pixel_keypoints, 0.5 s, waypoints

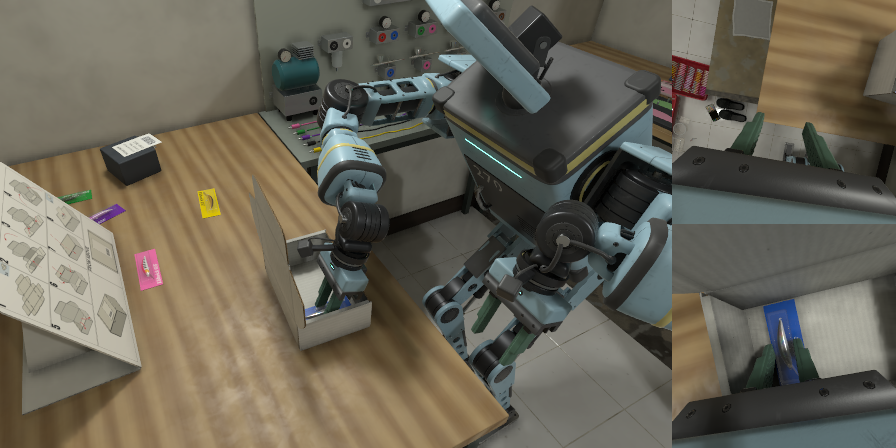R -22 166 906, -34 81 47, -39 -58 72, 27. L 242 180 706, -30 82 48, -43 -57 70, 54. Base. Camera 1550, -1 -77 -63

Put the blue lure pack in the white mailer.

R509556503494642499483611507 L695584500 B500500500
